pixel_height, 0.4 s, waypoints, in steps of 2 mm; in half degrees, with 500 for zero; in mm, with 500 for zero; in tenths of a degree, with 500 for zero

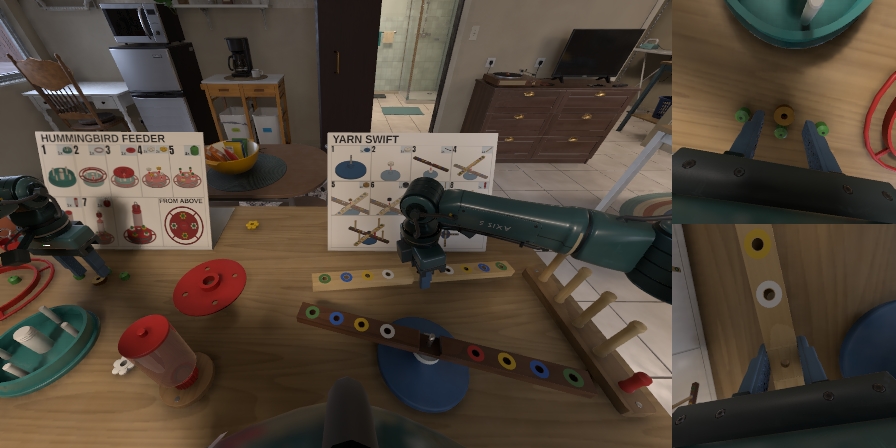R 187 445 355, 20 98 1, 16 -2 -99, 32. L -563 454 377, 1 100 0, -100 1 4, 48. Base. Camera 1352, 0 64 77, 100 0 0

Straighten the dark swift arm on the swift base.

R419278449500500500468 L090270449 B500500500
